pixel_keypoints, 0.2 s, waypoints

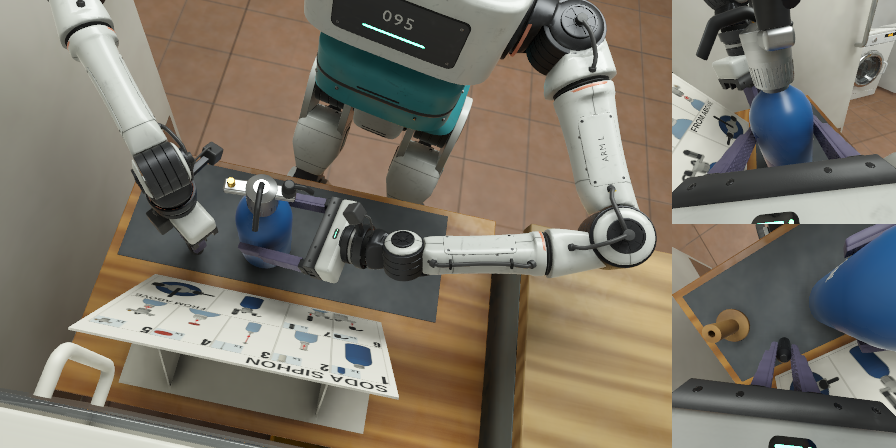R -255 26 918, -10 37 92, 68 70 -21, 24. L -130 -3 882, -90 -20 39, 35 -85 39, 93. Base. Camera 931, 10 -38 -92

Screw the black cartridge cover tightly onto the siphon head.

R344479494353513492360524498 L486517501437457499411536502 B500500500
